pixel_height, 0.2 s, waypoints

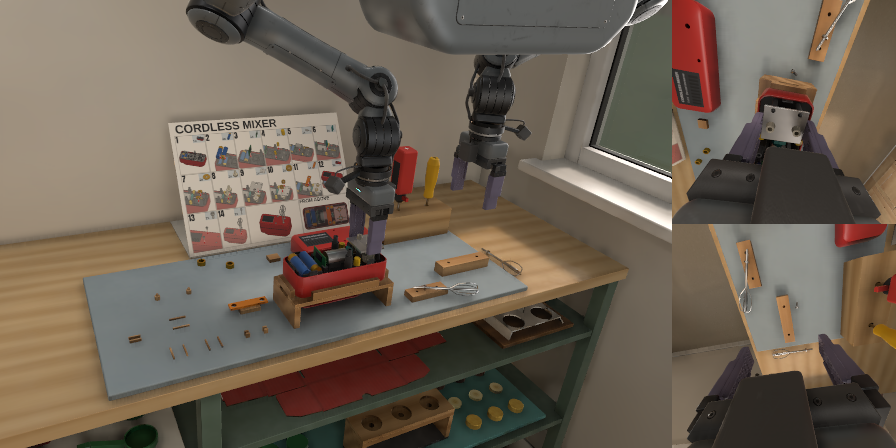R 321 442 1088, 0 100 0, -46 0 89, 94. L 94 501 961, 0 100 0, 46 0 -89, 57. Base. Camera 642, 3 44 90, 100 -7 0

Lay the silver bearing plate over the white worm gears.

R472192201500500500500 L364239140500500500492 B500500500
